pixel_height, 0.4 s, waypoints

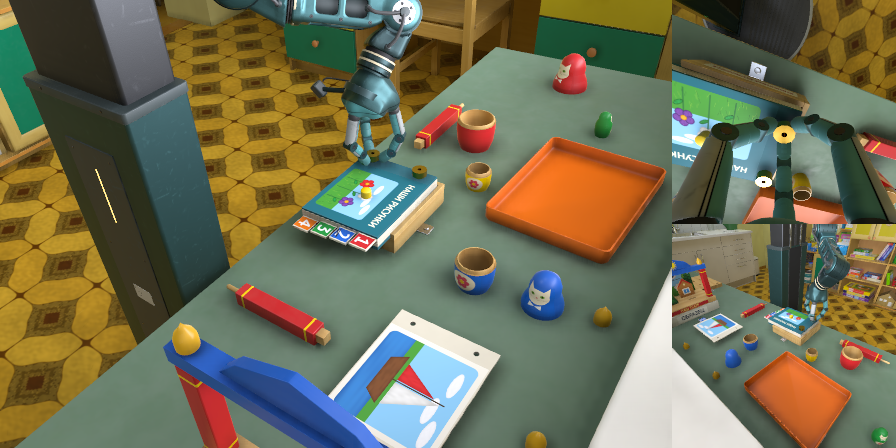R 23 596 935, 0 100 0, 73 0 68, 20, tips 0 -18 152, 16 9 151, -16 9 152. Base. Camera 670, -5 63 78, 100 7 0

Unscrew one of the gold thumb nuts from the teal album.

R372152075501448501485t500513494i483491490m518490490 B500500500
